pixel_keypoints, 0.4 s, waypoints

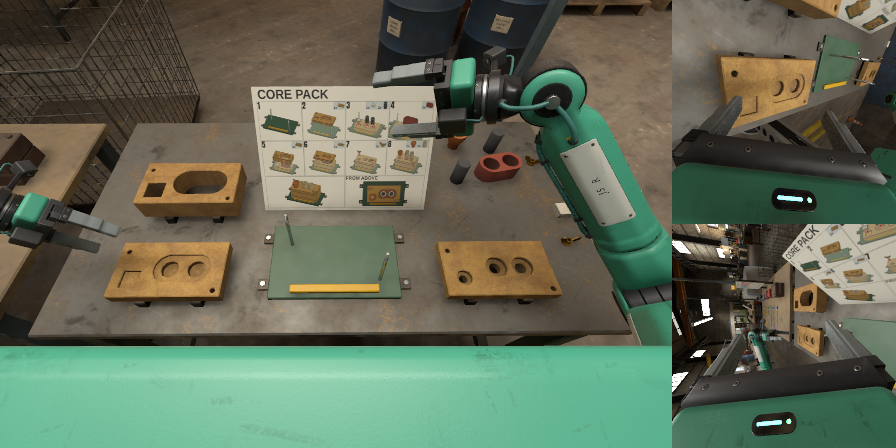R 88 -185 489, -90 -7 44, 39 35 85, 110. L -448 29 586, 66 37 66, 75 -30 -59, 110. Base. Head 0 57. Camera 670, 0 -54 -84

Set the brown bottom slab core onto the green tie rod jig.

R568330544477310554512390529 L182492526275515526252546514 B500500500 E500500
